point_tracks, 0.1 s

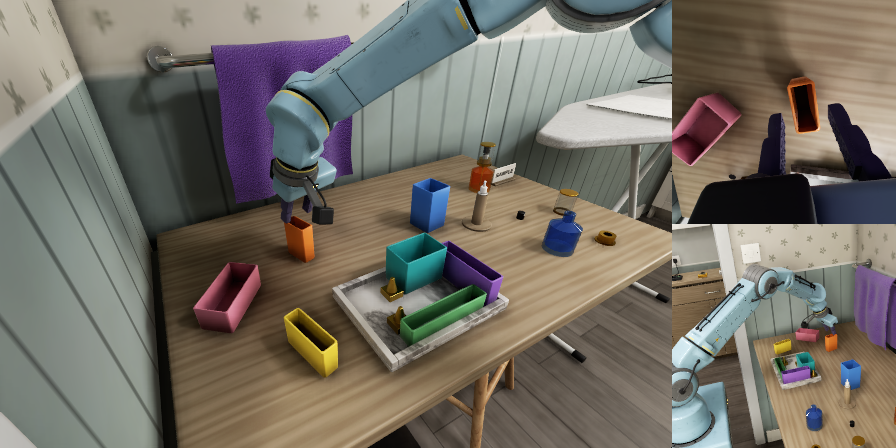R -82 -17 579, -21 68 70, 70 -39 59, 38. Base. Camera 385, -4 -85 -52
0: (296.6, 156.7, 0.495)
1: (274.1, 219.7, 0.561)
2: (300.5, 207.1, 0.596)
base: (0.000, 0.000, 0.000)

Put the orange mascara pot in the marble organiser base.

0: (297.9, 164.8, 0.502)
1: (275.6, 226.0, 0.569)
2: (301.8, 213.3, 0.603)
